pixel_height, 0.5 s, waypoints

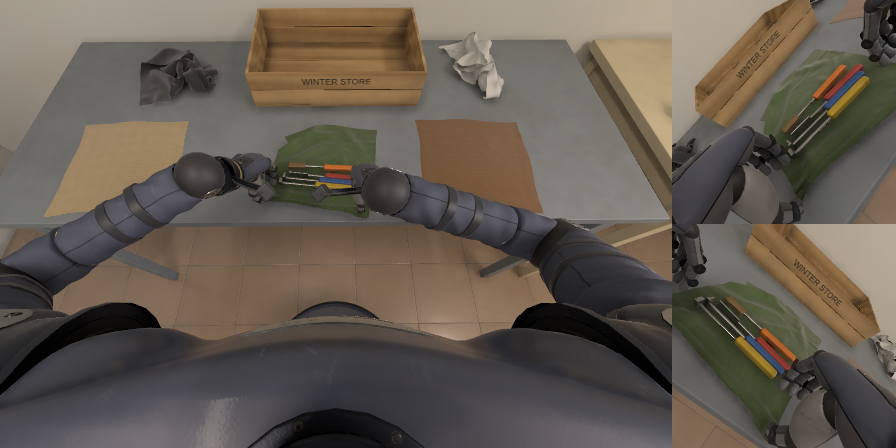R 53 546 310, -1 100 -2, -7 2 100, 42, tips 15 18 124, 21 75 126, 4 75 125, -12 76 121, -28 78 109. L -170 547 338, 0 100 0, -31 1 -95, 44, tips 15 -17 124, 21 -76 125, 4 -76 126, -13 -76 121, -27 -78 109. Base. Head 0 66. Camera 597, 0 91 41, 100 0 0

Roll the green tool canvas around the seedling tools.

R358202043500499500503t500499500i500501500m500501500r500501500l500501500 L268190044500500500499t500499500i500501500m500500500r500500500l500500500 B500500500
